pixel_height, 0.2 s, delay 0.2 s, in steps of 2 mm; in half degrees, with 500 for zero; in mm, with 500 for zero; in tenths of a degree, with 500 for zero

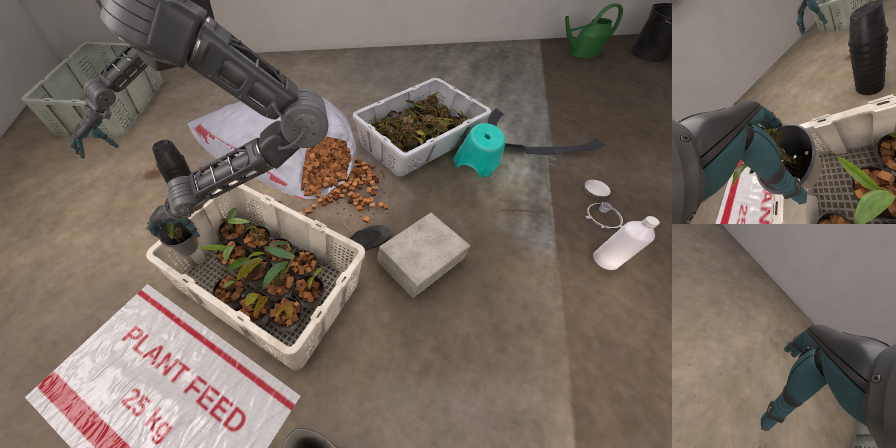R -893 841 999, 0 100 0, -88 0 -47, 96, tips 15 -12 123, 21 106 124, 4 106 125, -13 107 122. L -467 807 595, -1 100 -1, 98 0 -20, 94, tips 15 10 124, 21 -100 126, 4 -100 125, -12 -94 121. Base. Camera 1130, 0 79 61, 100 0 0

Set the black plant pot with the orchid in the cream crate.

R098149144500500500500 L178230161500500500485t499496501i500503500m500501500r500501500 B506498483
